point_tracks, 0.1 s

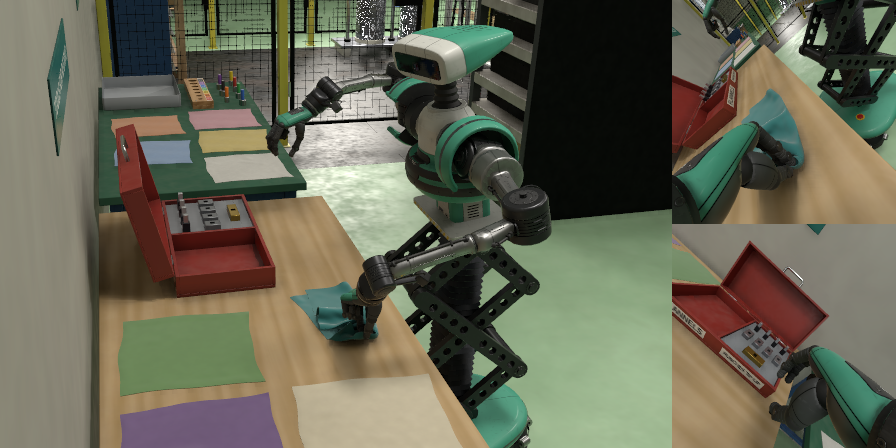R -151 -208 2290, -24 92 31, -87 -7 -48, 36, tips 15 21 124, 24 72 125, 6 73 125, -10 40 66, -21 39 60. L 66 235 1741, -3 91 41, 26 40 -88, 0, tips 14 -41 125, 24 -49 125, 7 -51 126, -10 -43 56, -22 -42 51. Base. Camera 951, 2 -91 -41
0: (292.1, 110.3, 2.253)
1: (291.4, 151.6, 2.303)
2: (273.8, 149.3, 2.276)
3: (0.015, 0.021, 0.124)
4: (0.024, 0.072, 0.125)
5: (0.006, 0.073, 0.125)
6: (-0.010, 0.040, 0.066)
7: (-0.021, 0.039, 0.060)
10: (367.8, 282.3, 1.692)
11: (366.7, 333.1, 1.732)
12: (364.0, 328.3, 1.750)
13: (0.014, -0.041, 0.125)
14: (0.024, -0.049, 0.125)
15: (0.007, -0.051, 0.126)
16: (-0.010, -0.043, 0.056)
17: (-0.022, -0.042, 0.051)
base: (0.000, 0.000, 0.000)

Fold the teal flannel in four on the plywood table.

0: (292.1, 110.3, 2.253)
1: (291.3, 151.6, 2.303)
2: (273.7, 149.4, 2.276)
7: (-0.021, 0.039, 0.059)
10: (368.0, 277.4, 1.689)
11: (366.9, 328.4, 1.730)
12: (364.1, 323.6, 1.747)
13: (0.020, -0.078, 0.105)
14: (0.018, -0.032, 0.117)
15: (0.004, -0.033, 0.115)
16: (-0.011, -0.042, 0.056)
